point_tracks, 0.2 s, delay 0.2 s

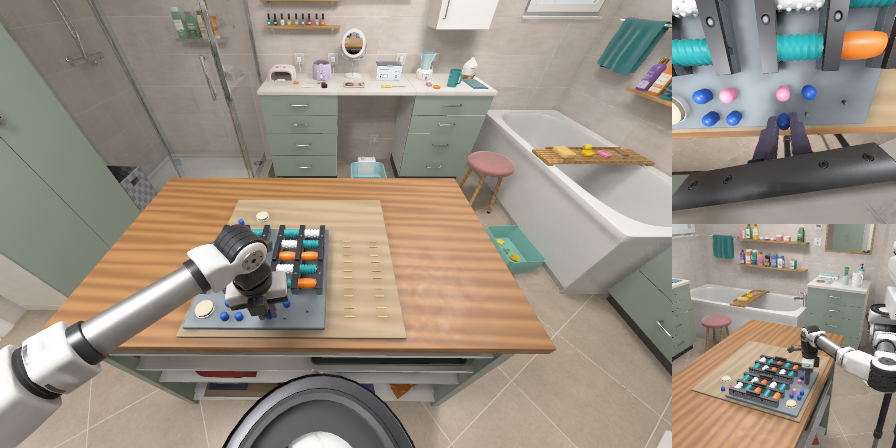R -155 201 558, 0 72 70, 98 -13 13, 17. Base. Camera 587, 0 -71 -70
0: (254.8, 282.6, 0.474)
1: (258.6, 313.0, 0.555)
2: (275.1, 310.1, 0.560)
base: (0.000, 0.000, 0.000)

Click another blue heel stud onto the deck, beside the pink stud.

0: (256.3, 287.7, 0.483)
1: (263.5, 315.8, 0.566)
2: (272.4, 314.2, 0.569)
